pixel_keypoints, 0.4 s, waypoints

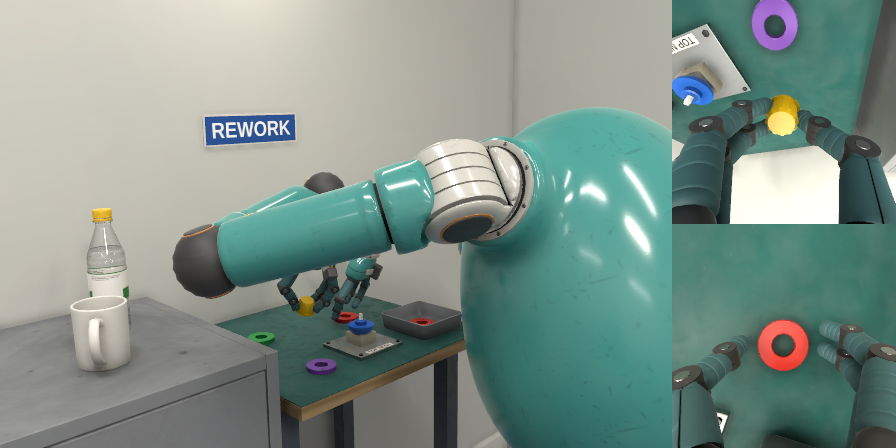R 19 188 1449, -32 86 40, 42 -24 87, 66, tips 0 -42 145, 12 41 147, -12 41 146. L -57 146 1188, -16 84 51, -92 6 -38, 19, tips 0 19 145, 12 -19 147, -12 -16 147. Base. Camera 1264, -3 -99 -17

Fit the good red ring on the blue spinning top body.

R525565502501639506514622497t500508500i500492500m500492500 L478536500463616502475614498t500483494i500518492m500513496 B500500500
